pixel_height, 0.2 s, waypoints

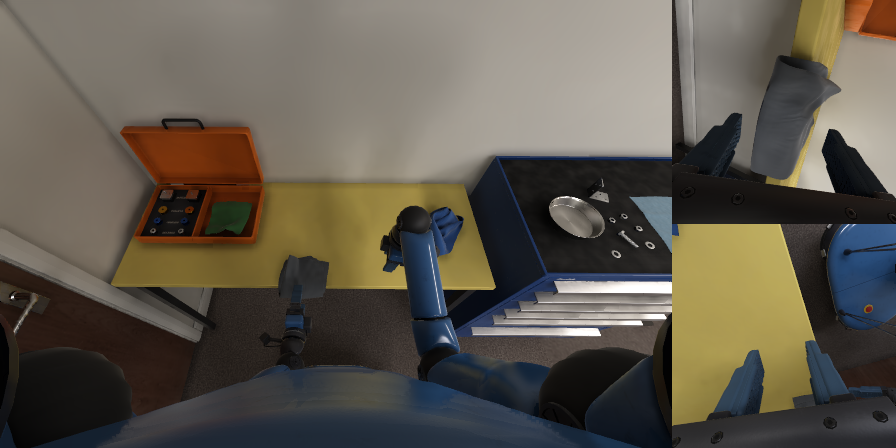R 161 770 362, -10 99 2, -17 0 -98, 46. L -118 887 282, 1 36 93, 0 -93 36, 86. Base. Head 0 57. Camera 887, 0 84 54, 100 0 0

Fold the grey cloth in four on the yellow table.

R388259117500500500500 L300292000499500501500
